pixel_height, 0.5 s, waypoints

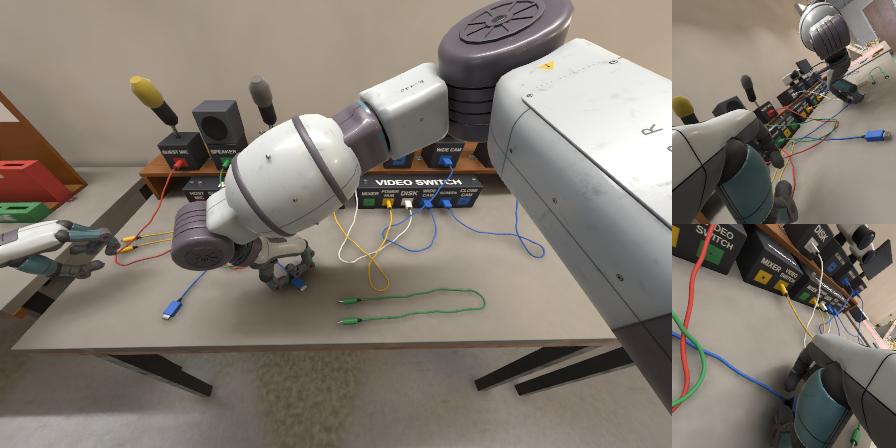R -102 479 292, 13 98 -15, 75 0 66, 11, tips 24 36 133, 26 80 134, 9 54 93. L -511 412 303, 39 86 32, -68 50 -54, 9, tips 24 -37 133, 26 -79 135, 9 -54 93. Base. Head 0 45. Camera 480, 0 71 71, 100 0 0

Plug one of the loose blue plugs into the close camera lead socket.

R293278000500500500491t500506500i500494501m500500500 L109257067500500500499t500500500i500499500m500500500 B500500500
